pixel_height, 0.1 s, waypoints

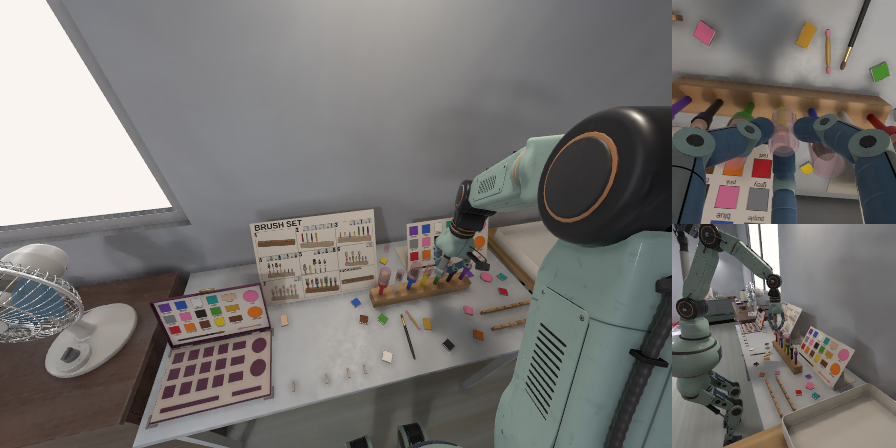R 318 541 408, 1 100 -2, -98 1 22, 17, tips 0 -17 146, 15 8 146, -13 8 146. Base. Camera 730, 0 67 75, 100 0 0

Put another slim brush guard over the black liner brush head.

R459250213500501499486t500510496i487493494m513494493 B500500500
